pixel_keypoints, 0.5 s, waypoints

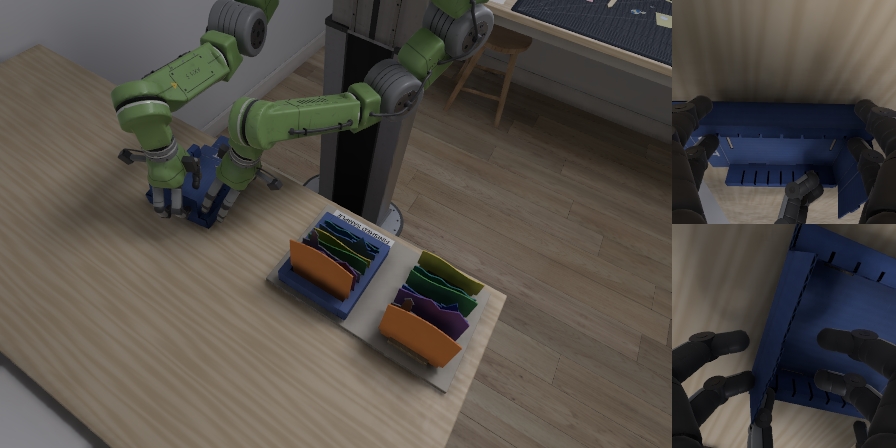R -326 -53 871, -4 55 84, 8 -83 55, 48, tips 18 -32 131, 18 32 131, -18 32 130, -18 -32 130. L -233 -72 897, -39 39 84, -42 73 -54, 116, tips 18 66 147, 18 -66 147, -18 -66 146, -18 66 147. Base. Camera 1574, 6 -56 -82

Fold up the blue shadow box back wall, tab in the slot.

R319444503334520496343478503t500500500i500500499m500501500r500502500 L406414515379489515413426513t500500500i500501501m500506502r500501500 B500500500
